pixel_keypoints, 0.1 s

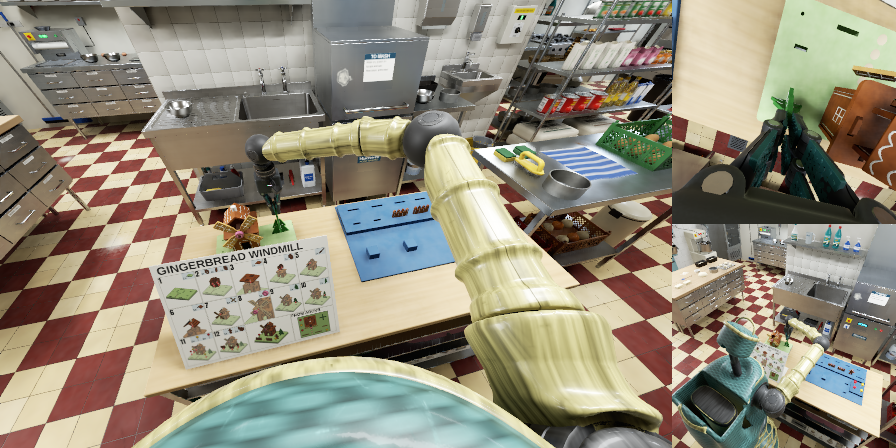R -227 -62 884, 1 70 71, -95 23 -22, 6. Base. Head -8 45. Camera 1566, 0 -70 -71

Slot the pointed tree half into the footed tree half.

R432440515441478512437480515 E500500
